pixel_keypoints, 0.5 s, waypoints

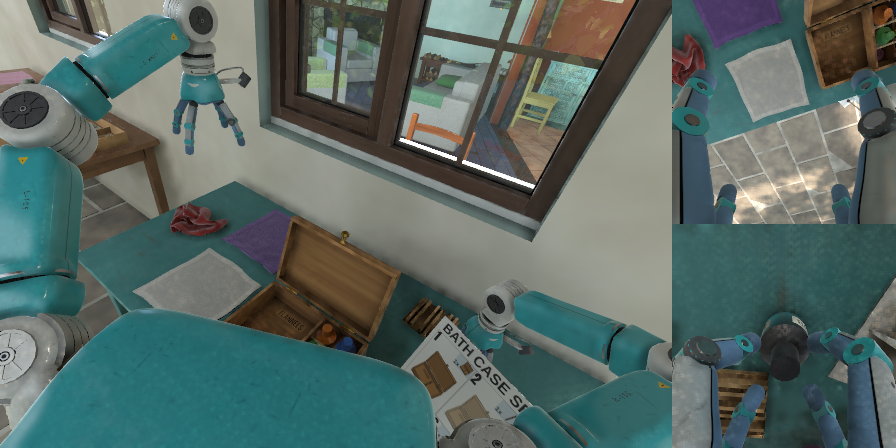R 339 323 825, -10 78 62, -98 2 -17, 53, tips 0 -33 123, 33 0 123, 0 33 124, -33 0 123. L -271 -189 698, -10 79 61, 98 20 -10, 126, tips 0 73 123, 73 0 123, 0 -73 123, -73 0 123. Base. Camera 811, 10 -78 -61

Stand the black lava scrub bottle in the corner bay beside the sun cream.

R648653512642692511619696513t500500500i499500500m500500500r499500500 L364277500 B500500500
